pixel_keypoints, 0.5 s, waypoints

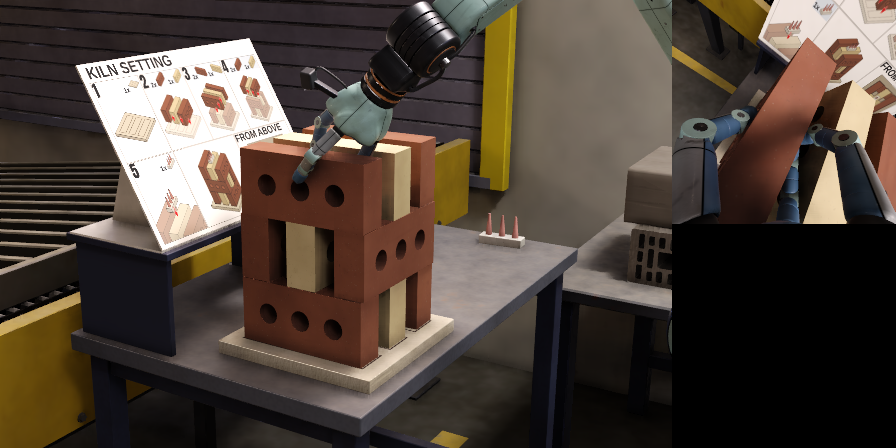R -30 -83 1432, -57 63 53, 44 -30 84, 37, tips 0 -42 147, 6 18 140, -10 16 141. Base. Camera 633, 0 -96 -29

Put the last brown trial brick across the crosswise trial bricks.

R526325493462423490498399507t500484500i526510504m474511504 B500500500
